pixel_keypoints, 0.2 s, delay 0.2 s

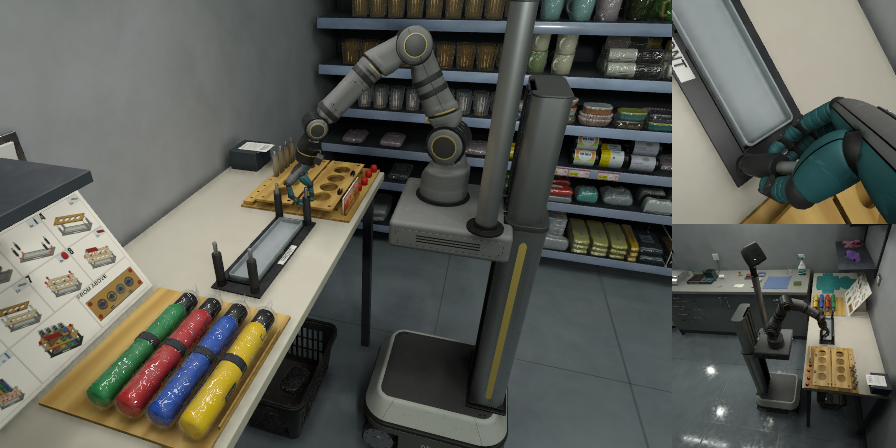R -87 -67 1276, 36 81 46, -93 30 21, 17, tips 10 23 104, 19 53 105, 3 53 104. Base. Camera 1524, -2 -86 -51

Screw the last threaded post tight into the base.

R462400524471464494468463504t507525491i499487495m501494498 B500500500
